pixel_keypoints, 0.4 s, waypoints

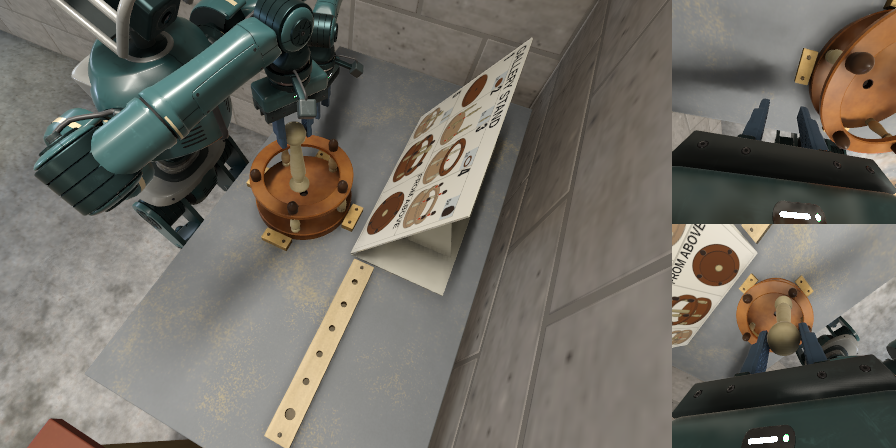R -74 -160 655, -3 50 87, -83 47 -30, 41. L -39 -298 936, -3 49 87, -44 78 -45, 40. Base. Camera 820, 2 -49 -87

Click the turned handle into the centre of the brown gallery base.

R457256599472330581449345587 L484265501479337500489315500
